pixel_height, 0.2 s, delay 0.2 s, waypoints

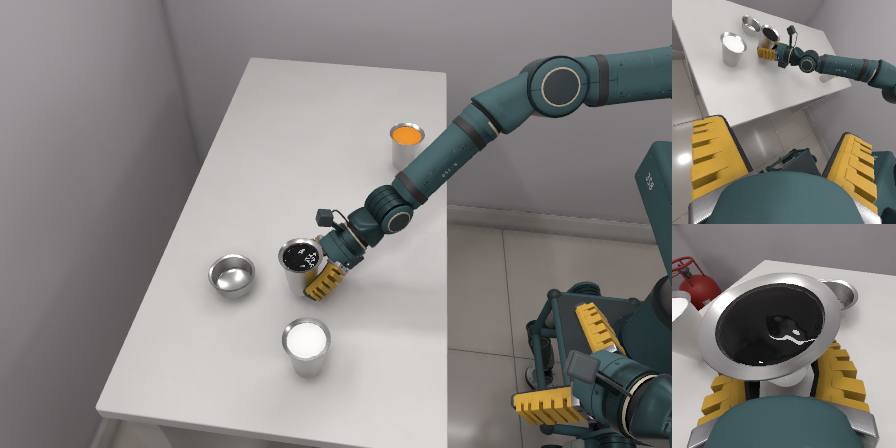R -54 790 575, -77 48 -41, -47 0 88, 52. L 248 560 297, -40 56 72, 62 -42 67, 87. Camera 840, 0 75 67, 100 -1 0

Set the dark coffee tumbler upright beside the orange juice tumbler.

R308271050500499501486 L549356279500500500501
